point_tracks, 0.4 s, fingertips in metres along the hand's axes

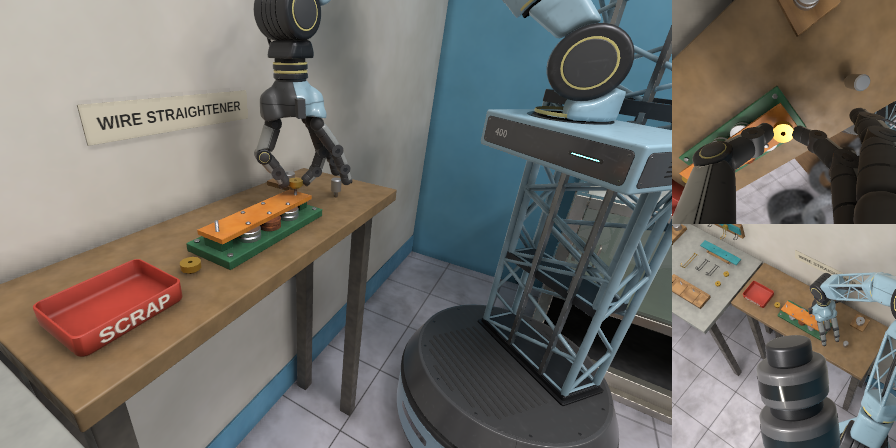R -79 -94 706, 0 89 45, 94 -15 31, 23, tips 0 -25 175, 30 95 177, 0 21 177, -30 95 176. Camera 307, 4 -90 -43
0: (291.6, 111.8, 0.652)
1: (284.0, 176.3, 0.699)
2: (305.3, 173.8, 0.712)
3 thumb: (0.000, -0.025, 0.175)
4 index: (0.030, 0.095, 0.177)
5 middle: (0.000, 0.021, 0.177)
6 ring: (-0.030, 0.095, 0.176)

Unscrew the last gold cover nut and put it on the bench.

0: (291.7, 108.4, 0.650)
1: (287.9, 172.9, 0.699)
2: (301.8, 171.4, 0.708)
3 thumb: (0.000, -0.013, 0.171)
5 middle: (0.000, 0.003, 0.171)
6 ring: (-0.030, 0.095, 0.177)
